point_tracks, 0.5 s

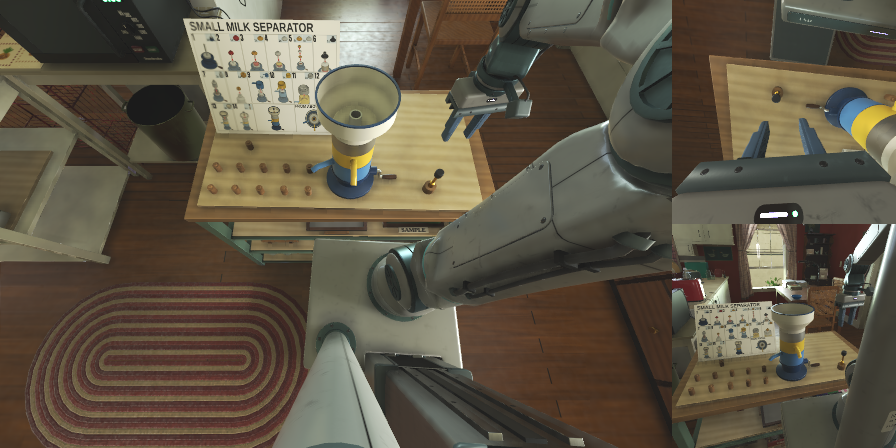R 269 -201 530, -1 37 93, -99 16 -7, 42. Base. Head 3 69. Camera 678, 0 -36 -93
0: (490.0, 82.4, 0.418)
1: (470.2, 130.2, 0.532)
2: (443.6, 133.8, 0.528)
base: (0.000, 0.000, 0.000)
head: (0.053, 1.201)

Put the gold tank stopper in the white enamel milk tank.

0: (467.6, 130.3, 0.521)
1: (455.3, 161.7, 0.635)
2: (432.9, 165.0, 0.631)
